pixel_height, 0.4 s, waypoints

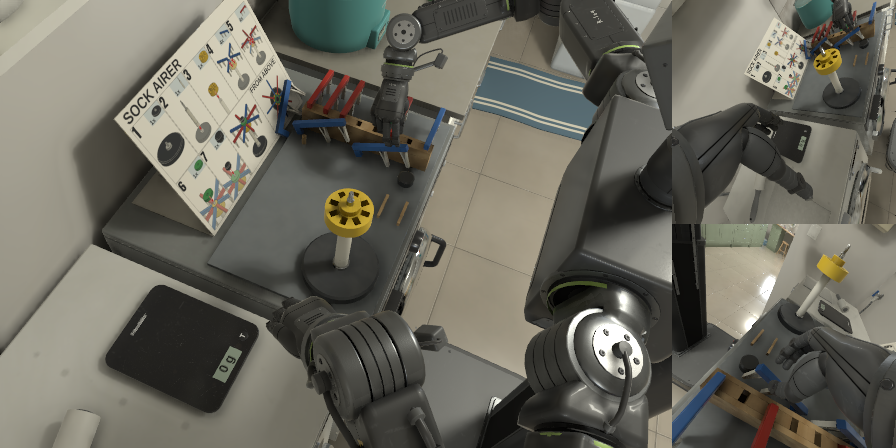R 182 829 770, 20 98 -9, -39 -1 -92, 23, tips 13 22 104, 20 57 105, 5 58 105, -8 34 56, -18 33 50. L 21 595 219, 4 100 -8, 50 -8 -86, 81, tips 13 10 103, 18 -89 104, 3 -90 105, -11 -90 102, -24 -88 86. Base. Camera 939, 6 83 55, 100 -7 0

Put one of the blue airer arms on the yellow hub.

R395145083500500500500t500500500i500500500m500500500r500500500l500500500 L318350344t500500500 B500500500
